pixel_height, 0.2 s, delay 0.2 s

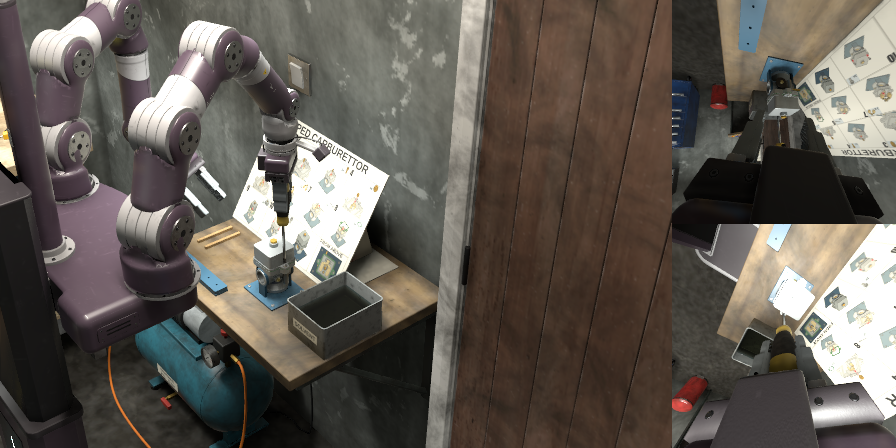R -107 994 1591, 0 100 1, 15 -1 99, 30. L -273 1065 1695, 67 69 -28, 57 -23 79, 50. Base. Camera 1255, 0 55 83, 100 0 0

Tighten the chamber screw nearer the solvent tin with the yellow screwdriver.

R282203254500524500470 L210202190 B500500500
